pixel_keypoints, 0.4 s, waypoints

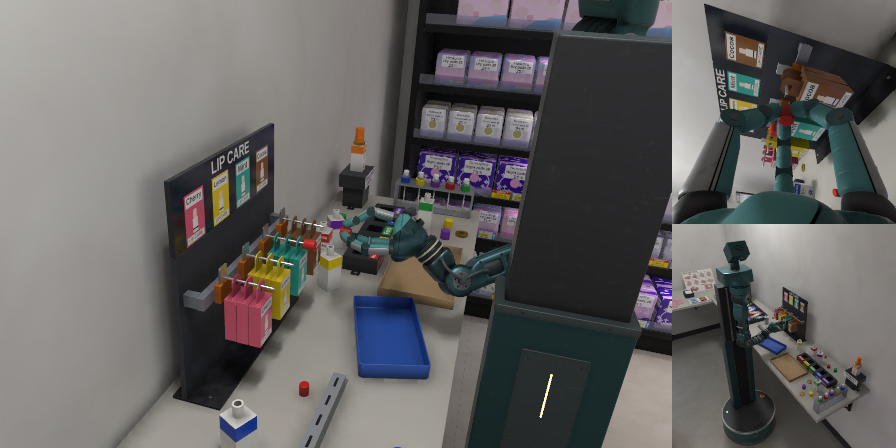R 26 15 1135, -98 -13 13, -11 98 16, 14, tips 0 -13 152, 15 9 152, -13 8 152. Base. Camera 708, 5 -91 -41

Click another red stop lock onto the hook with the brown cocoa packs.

R562519503506501504504515502t500505498i492496496m508497497 B500500500
